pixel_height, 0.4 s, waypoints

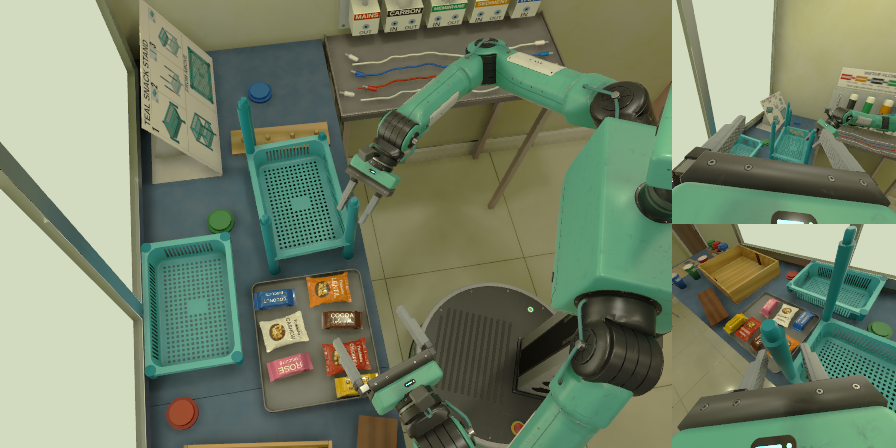R 72 1193 601, -46 62 -64, -81 0 58, 48. L 84 932 256, -49 7 87, 87 8 48, 110. Base. Camera 1433, 3 90 43, 100 -3 0

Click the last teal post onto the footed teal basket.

R352180259500511501500 L371328501500500500500 B499500500
